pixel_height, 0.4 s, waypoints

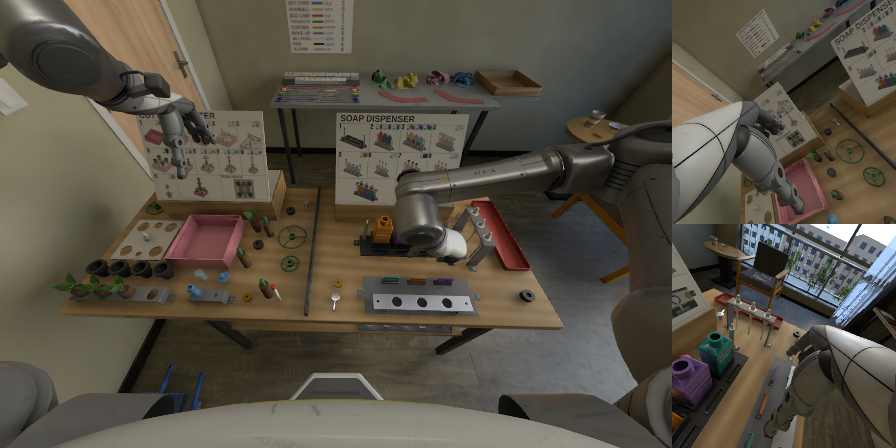R 258 507 321, 0 97 23, 100 1 -6, 73, tips 9 -10 133, 17 112 134, 7 47 83, -11 44 71. L -284 263 406, 0 100 0, 0 0 -100, 104, tips 9 10 133, 25 -112 135, 6 -113 135, -11 -113 131. Base. Head 0 50. Camera 688, 0 77 64, 100 0 0

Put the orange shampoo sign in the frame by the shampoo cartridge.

R428259147500500500482t503514500i500488500m500500497r500500500 L197153425 B500500500 E500500
